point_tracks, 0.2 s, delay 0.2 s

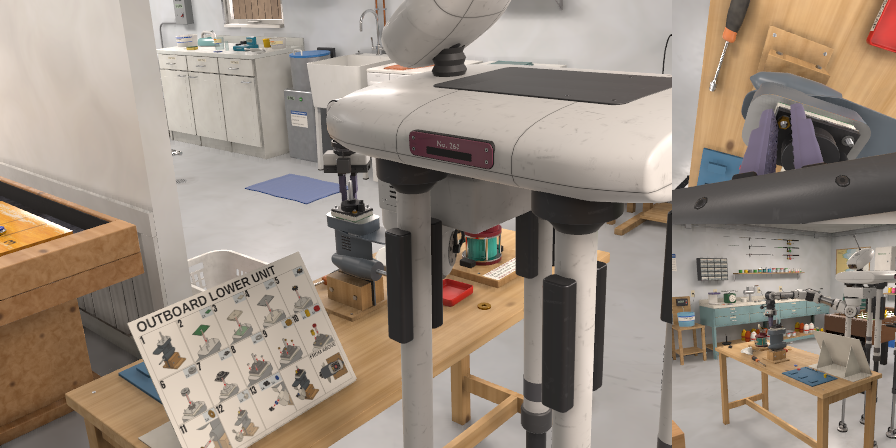R 34 -66 1933, 7 94 33, 97 1 -24, 14. Base. Camera 858, -7 -94 -33
0: (345.2, 151.3, 1.893)
1: (341.8, 197.1, 1.937)
2: (354.9, 197.1, 1.929)
base: (0.000, 0.000, 0.000)

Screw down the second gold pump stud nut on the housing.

0: (344.2, 151.7, 1.893)
1: (340.8, 198.3, 1.931)
2: (354.0, 196.7, 1.935)
